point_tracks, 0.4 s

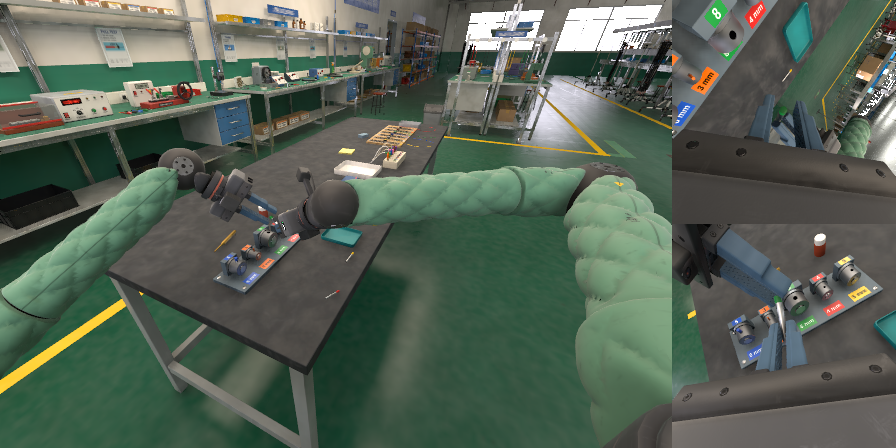R -128 6 662, -60 19 77, 70 -34 63, 7. L -168 -23 687, 76 45 47, 61 -74 -28, 25. Camera 492, 0 -85 -53
0: (308.1, 214.3, 0.569)
1: (276.8, 227.3, 0.653)
2: (286.2, 223.4, 0.671)
10: (220.9, 189.3, 0.630)
11: (272.0, 206.9, 0.680)
12: (262.3, 220.4, 0.693)

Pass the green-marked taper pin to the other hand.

0: (308.0, 214.3, 0.569)
1: (278.0, 226.8, 0.655)
2: (284.9, 223.9, 0.668)
10: (221.4, 189.6, 0.631)
11: (269.8, 211.0, 0.684)
12: (265.4, 217.0, 0.690)
